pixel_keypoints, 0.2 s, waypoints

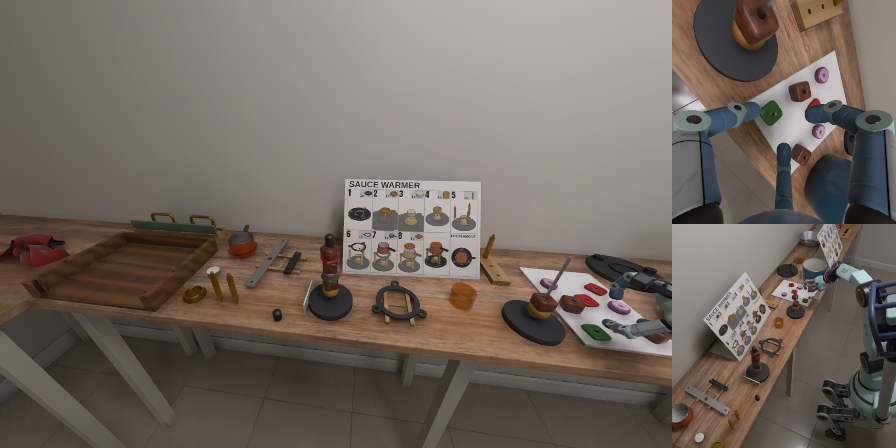R 580 182 455, 2 40 92, 88 -45 18, 53, tips 0 -37 142, 29 16 136, -29 17 136. Base. Camera 478, 0 -88 -47

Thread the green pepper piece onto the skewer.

R867643509775657507796631505t500502496i500500500m500500500 B500500500
